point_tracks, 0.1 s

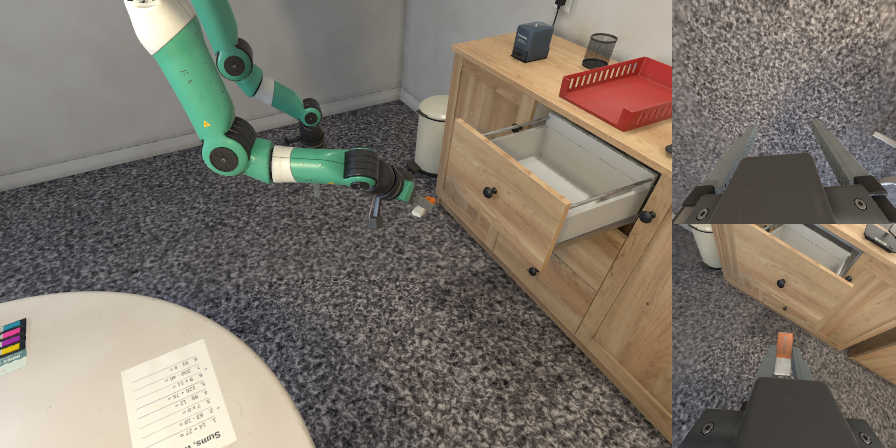R 191 -44 1002, 60 24 76, 71 28 -65, 21. L -63 -122 1392, 4 75 66, 13 65 -75, 80. Base. Camera 1461, -3 -75 -66
0: (394.0, 187.4, 0.911)
1: (413.6, 201.0, 1.016)
2: (428.9, 205.7, 0.989)
10: (312.0, 150.2, 1.313)
11: (316.3, 193.2, 1.355)
12: (313.2, 174.2, 1.429)
base: (0.000, 0.000, 0.000)

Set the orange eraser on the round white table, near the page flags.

0: (394.0, 187.3, 0.911)
1: (414.6, 201.3, 1.014)
2: (427.7, 205.3, 0.991)
10: (312.0, 150.0, 1.313)
11: (316.4, 193.1, 1.355)
12: (313.2, 174.0, 1.429)
base: (-0.064, -0.014, -0.033)
